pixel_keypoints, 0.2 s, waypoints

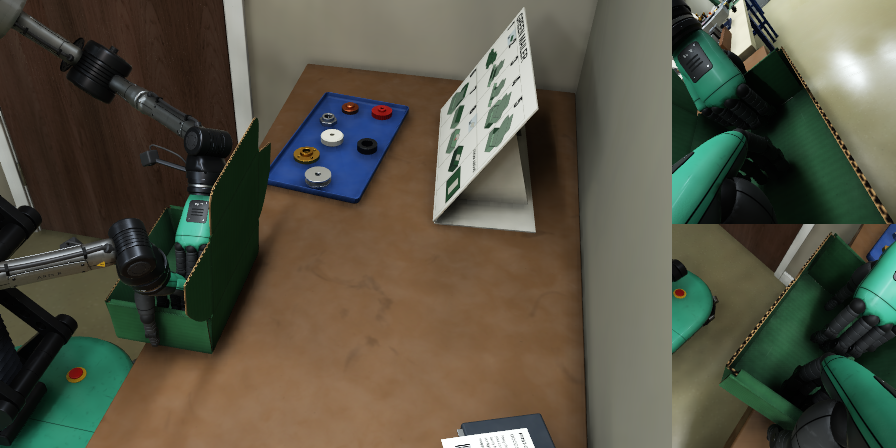R -278 172 1133, -7 92 38, 20 -36 91, 21, tips 15 34 124, 21 70 125, 4 70 125, -12 68 122, -28 61 110. L -242 79 1257, 0 77 63, 13 -63 77, 57, tips 16 -10 124, 21 -82 125, 4 -80 125, -13 -83 121, -27 -85 109. Base. Camera 1656, 0 -77 -64

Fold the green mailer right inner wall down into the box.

R322561500321668508327659491t504530486i500483495m500491497r500496499l501506499 L353494509367552507356594511t499498500i500500501m500499501r500500501l500500500 B500500500
